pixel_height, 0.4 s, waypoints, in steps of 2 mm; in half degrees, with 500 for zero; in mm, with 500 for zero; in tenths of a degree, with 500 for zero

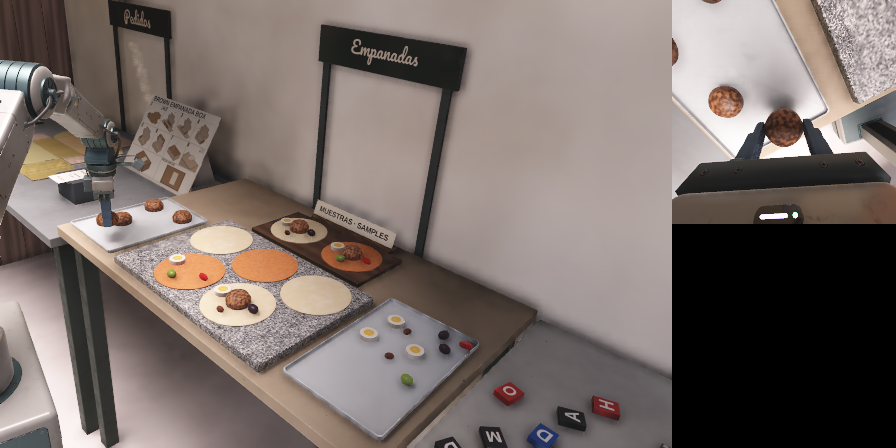R -544 603 1231, 0 100 0, 36 0 -93, 53. Base. Camera 1489, 4 42 91, 100 -9 0

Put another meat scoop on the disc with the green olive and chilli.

R144231446499515500499
